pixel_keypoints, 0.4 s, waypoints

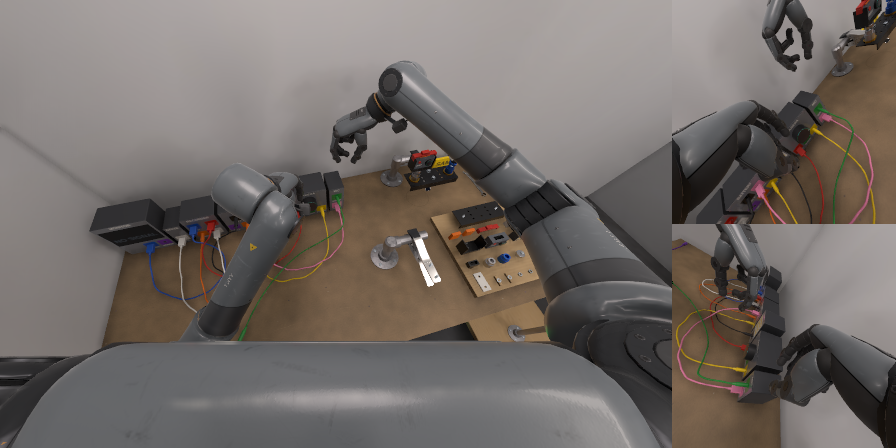R 29 -185 616, -5 54 84, -99 -13 2, 15, tips 20 26 124, 25 68 124, 6 47 117, -12 33 67. L -107 -44 562, 3 48 87, -12 87 -48, 19, tips 20 -26 124, 26 -78 125, 6 -45 115, -12 -33 68. Base. Head 0 58. Camera 1484, 0 -53 -85

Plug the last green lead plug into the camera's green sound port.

R515337492518401494502398494t500500500i500499500m500501503r500500500 L446425491456481497458466490t500500500i500500500m500500500r500500500 B500500499
